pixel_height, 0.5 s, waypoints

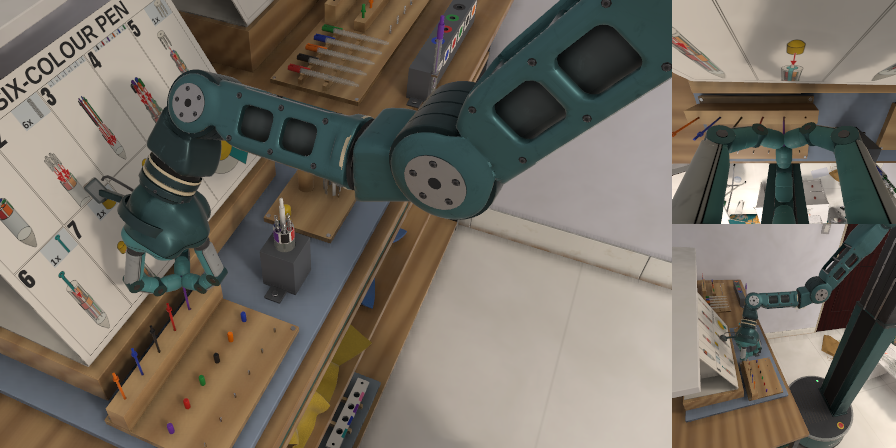R -182 649 516, 0 100 0, 81 0 59, 1, tips 0 -8 136, 8 4 137, -7 4 137. Base. Camera 760, 0 73 69, 100 0 0

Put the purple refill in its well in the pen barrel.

R212233171500500500499t500508494i488493489m512493489 B500500500
